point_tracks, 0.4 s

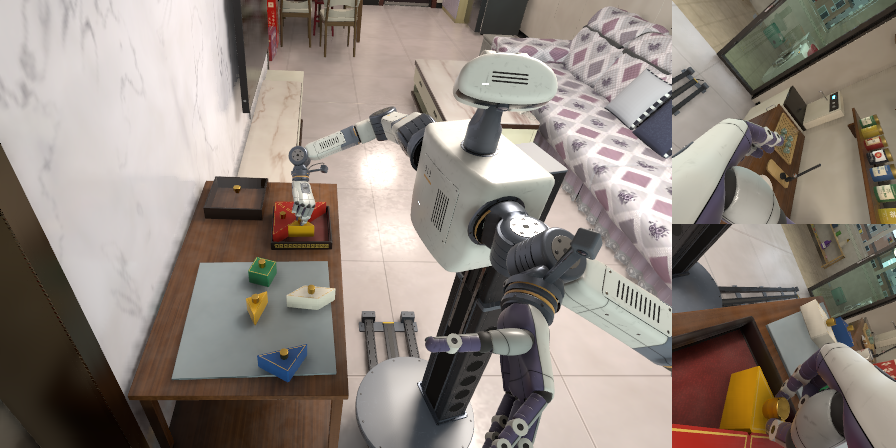R -126 -14 1549, -31 85 43, 46 53 -71, 8, tips 15 29 124, 16 60 126, 6 44 67, -10 38 59, -21 39 54. L 130 178 445, -92 27 -29, -37 -83 42, 96, tips 15 12 123, 21 -106 124, 4 -106 125, -13 -107 122, -28 -104 102. Base. Camera 1048, 5 -78 -63
0: (309.2, 189.5, 1.497)
1: (298.2, 217.0, 1.559)
2: (301.4, 221.2, 1.539)
3: (0.015, 0.029, 0.124)
4: (0.016, 0.060, 0.126)
5: (0.006, 0.044, 0.067)
6: (-0.010, 0.038, 0.059)
7: (-0.021, 0.039, 0.054)
10: (552.8, 355.2, 0.480)
11: (435.5, 343.5, 0.470)
12: (491.7, 456.4, 0.421)
13: (0.015, 0.012, 0.123)
14: (0.021, -0.106, 0.124)
15: (0.004, -0.106, 0.125)
16: (-0.013, -0.107, 0.122)
17: (-0.028, -0.104, 0.102)
base: (0.000, 0.000, 0.000)

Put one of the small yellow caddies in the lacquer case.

0: (308.9, 187.9, 1.492)
1: (296.5, 213.8, 1.563)
2: (302.5, 221.6, 1.526)
3: (0.015, 0.013, 0.124)
4: (0.015, 0.081, 0.125)
5: (0.006, 0.044, 0.069)
6: (-0.010, 0.039, 0.062)
7: (-0.021, 0.039, 0.056)
10: (552.6, 355.0, 0.480)
11: (435.3, 343.2, 0.470)
12: (491.5, 456.1, 0.421)
base: (0.000, 0.000, 0.001)
